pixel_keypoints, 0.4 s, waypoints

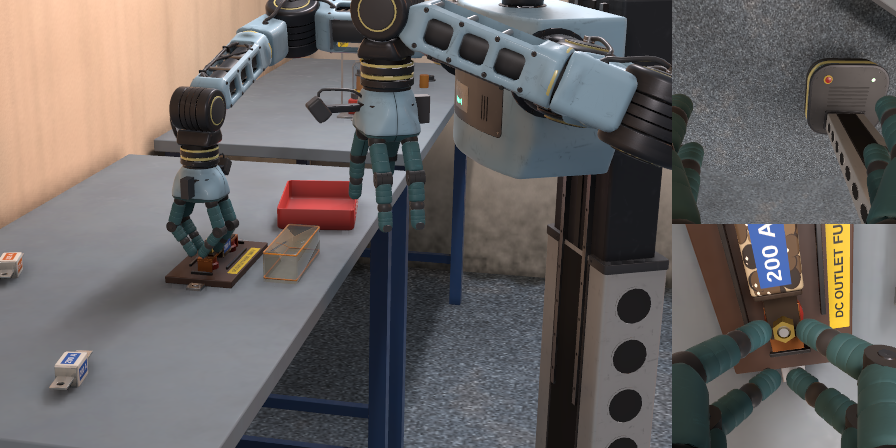R -209 36 1768, 0 95 30, 93 11 -35, 15, tips 18 -15 130, 19 16 131, -19 9 129, -19 -10 129. L 56 -25 1283, 0 95 30, -24 -29 93, 112, tips 19 66 131, 19 -66 131, -19 -66 131, -19 66 131. Base. Camera 1466, 0 -95 -30

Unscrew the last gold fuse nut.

R359420507359523513363534500t500499501i500500500m500507503r500494503 L549313500533444500565491500 B500500500
